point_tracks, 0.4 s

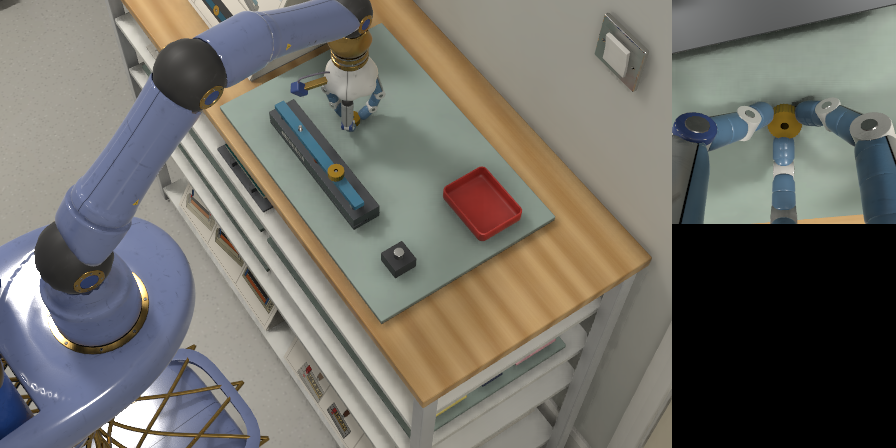R 27 -183 1901, 3 54 84, 15 -84 53, 21, tips 0 -18 146, 17 9 146, -17 9 146. Base. Camera 2412, -3 -52 -85
0: (349.4, 69.0, 1.800)
1: (349.4, 124.7, 1.890)
2: (352.8, 105.5, 1.912)
3: (0.000, -0.018, 0.146)
4: (0.017, 0.009, 0.146)
5: (-0.017, 0.009, 0.146)
base: (0.000, 0.000, 0.000)

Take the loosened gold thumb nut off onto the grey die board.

0: (349.7, 68.9, 1.800)
1: (349.1, 124.7, 1.890)
2: (353.1, 105.1, 1.912)
3: (0.000, -0.019, 0.146)
4: (0.018, 0.009, 0.146)
5: (-0.018, 0.010, 0.146)
